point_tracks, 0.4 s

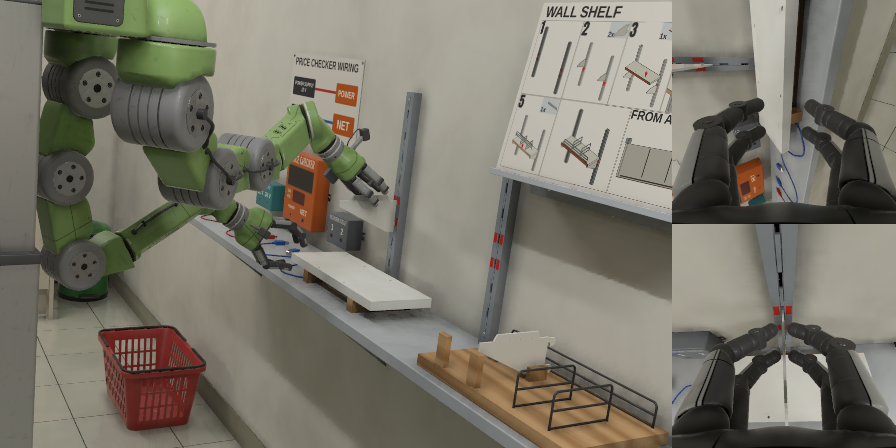R 90 -67 1851, 63 60 50, 45 24 -86, 9, tips 18 -13 146, 18 12 146, -18 12 147, -18 -12 147. L -102 64 1836, 71 49 51, -53 84 -7, 44, tips 18 30 147, 18 -30 147, -18 -30 147, -18 30 147. Base. Camera 523, 11 -97 -20
0: (341.8, 160.2, 1.792)
1: (371.3, 192.4, 1.864)
2: (377.6, 195.0, 1.839)
3: (0.018, -0.013, 0.146)
4: (0.018, 0.012, 0.146)
5: (-0.018, 0.012, 0.147)
6: (-0.018, -0.012, 0.147)
10: (249.7, 225.4, 1.776)
11: (282.3, 263.3, 1.834)
12: (297.6, 239.3, 1.839)
13: (0.018, 0.030, 0.147)
14: (0.018, -0.030, 0.147)
15: (-0.018, -0.030, 0.147)
16: (-0.018, 0.030, 0.147)
base: (0.000, 0.000, 0.000)

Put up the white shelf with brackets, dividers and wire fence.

0: (342.7, 141.9, 1.727)
1: (370.5, 175.1, 1.809)
2: (382.7, 179.7, 1.763)
3: (0.018, -0.025, 0.147)
4: (0.018, 0.025, 0.146)
5: (-0.018, 0.025, 0.147)
6: (-0.018, -0.025, 0.147)
10: (249.2, 225.1, 1.775)
11: (281.9, 263.1, 1.834)
12: (297.2, 239.0, 1.838)
